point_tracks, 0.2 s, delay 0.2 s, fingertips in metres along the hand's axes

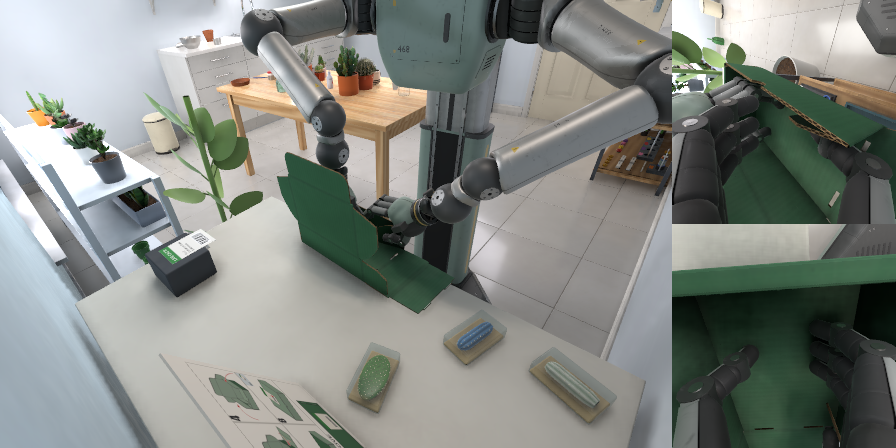R 13 25 935, 9 81 58, 72 -46 53, 50, tips 0 -35 145, 23 33 146, 0 33 147, -23 33 147. L 109 4 870, -48 19 86, 58 81 14, 50, tips 0 35 145, 23 -33 147, 0 -33 147, -23 -33 147. Base. Camera 1386, -9 -81 -58
0: (335.8, 193.8, 0.865)
1: (330.2, 238.7, 0.916)
2: (348.9, 226.2, 0.953)
3 thumb: (0.000, -0.035, 0.145)
4 index: (0.023, 0.033, 0.146)
5 middle: (0.000, 0.033, 0.147)
6 ring: (-0.023, 0.033, 0.147)
10: (411.2, 214.7, 0.766)
11: (387.0, 236.1, 0.875)
12: (371.2, 213.3, 0.864)
13 thumb: (0.000, 0.035, 0.145)
14 index: (0.023, -0.033, 0.147)
15 middle: (0.000, -0.033, 0.147)
16 ring: (-0.023, -0.033, 0.147)
base: (0.000, 0.000, 0.000)

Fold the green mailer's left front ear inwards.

0: (336.0, 196.6, 0.869)
1: (330.8, 240.9, 0.921)
2: (348.9, 228.6, 0.957)
4 index: (0.023, 0.032, 0.146)
5 middle: (0.000, 0.030, 0.147)
6 ring: (-0.023, 0.031, 0.147)
10: (424.4, 221.8, 0.731)
11: (397.1, 248.7, 0.831)
12: (380.2, 225.4, 0.827)
13 thumb: (0.000, 0.033, 0.145)
